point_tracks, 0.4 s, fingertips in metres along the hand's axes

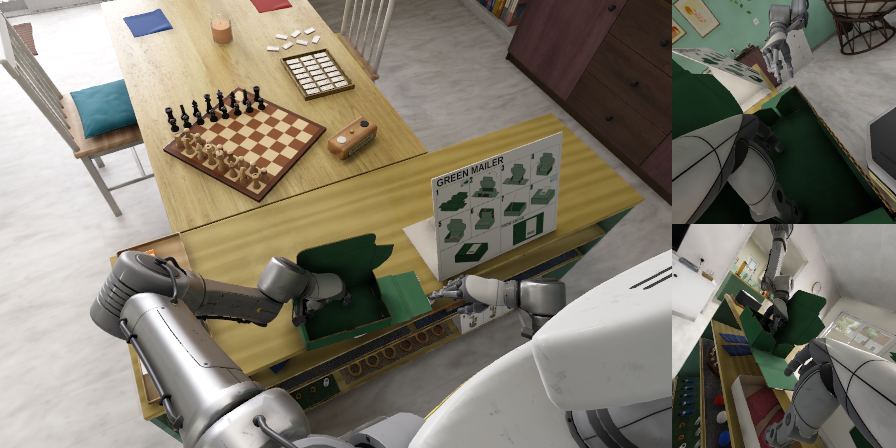R 285 205 1102, -46 40 79, -84 -48 -24, 51, tips 11 5 134, 16 97 136, 7 47 80, -11 44 71. L -17 213 1088, -4 60 80, -91 31 -27, 52, tips 11 -3 133, 16 -96 135, 7 -47 75, -11 -44 66. Base. Camera 1779, 6 -57 -82
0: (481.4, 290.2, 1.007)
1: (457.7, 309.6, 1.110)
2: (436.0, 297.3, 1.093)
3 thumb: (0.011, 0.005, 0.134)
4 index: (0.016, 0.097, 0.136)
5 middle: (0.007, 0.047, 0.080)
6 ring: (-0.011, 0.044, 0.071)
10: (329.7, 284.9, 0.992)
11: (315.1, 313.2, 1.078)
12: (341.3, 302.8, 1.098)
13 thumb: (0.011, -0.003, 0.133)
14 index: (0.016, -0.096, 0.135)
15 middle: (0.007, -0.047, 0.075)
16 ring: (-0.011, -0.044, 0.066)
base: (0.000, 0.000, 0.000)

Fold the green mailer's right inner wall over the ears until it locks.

0: (492.0, 298.5, 1.016)
1: (462.4, 314.7, 1.118)
2: (443.5, 301.5, 1.095)
5 middle: (0.007, 0.047, 0.081)
6 ring: (-0.011, 0.043, 0.071)
10: (328.0, 288.3, 1.001)
11: (317.3, 314.9, 1.090)
12: (337.9, 306.6, 1.104)
13 thumb: (0.012, -0.011, 0.134)
14 index: (0.017, -0.091, 0.136)
15 middle: (0.007, -0.047, 0.077)
16 ring: (-0.011, -0.044, 0.069)
